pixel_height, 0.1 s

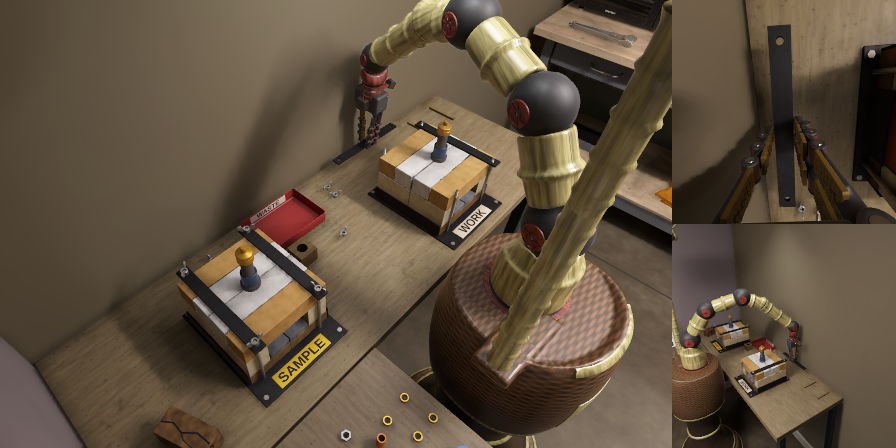R 100 909 1193, -4 100 3, 70 5 -71, 27. Base. Camera 981, 0 74 67, 100 0 0

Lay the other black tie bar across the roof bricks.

R370124136499513500488 B500500500
